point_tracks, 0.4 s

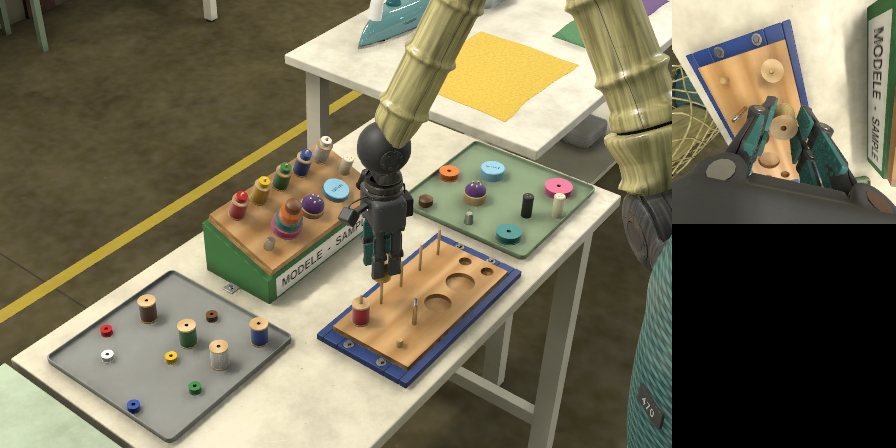R 79 63 1727, 1 80 60, -32 -57 76, 29. Base. Camera 1204, 0 -80 -60
0: (382.0, 203.0, 1.655)
1: (386.0, 267.8, 1.709)
2: (376.0, 251.1, 1.746)
base: (0.000, 0.000, 0.000)

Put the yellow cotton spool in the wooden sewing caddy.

0: (381.7, 212.6, 1.667)
1: (382.7, 271.7, 1.731)
2: (378.5, 264.6, 1.747)
